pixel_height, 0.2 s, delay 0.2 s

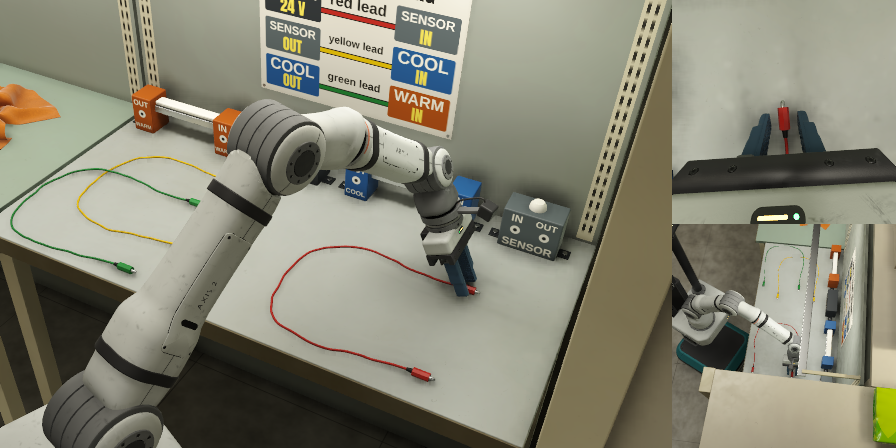R 258 896 997, 38 90 -20, -45 0 -89, 32. Camera 917, 2 61 79, 100 -4 0

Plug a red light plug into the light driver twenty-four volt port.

R464283015500500500468
